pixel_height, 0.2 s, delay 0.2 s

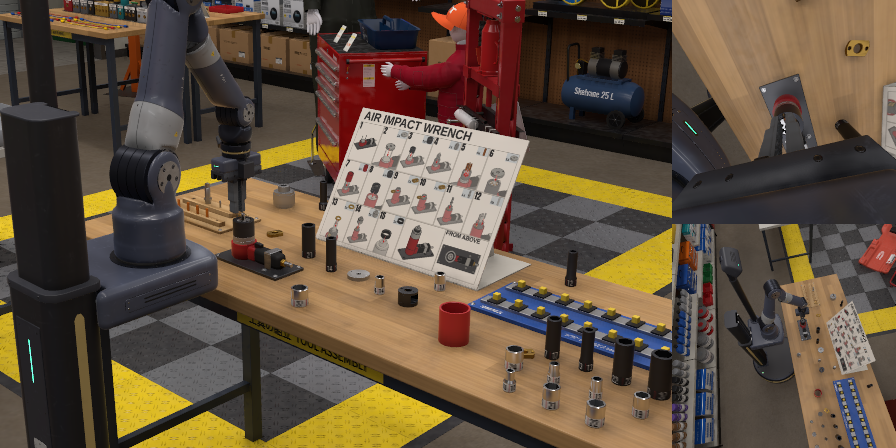R -225 710 2172, 0 100 -1, 70 1 71, 8. Base. Camera 833, 0 33 95, 100 0 0

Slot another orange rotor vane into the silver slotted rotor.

R231191148500500500509
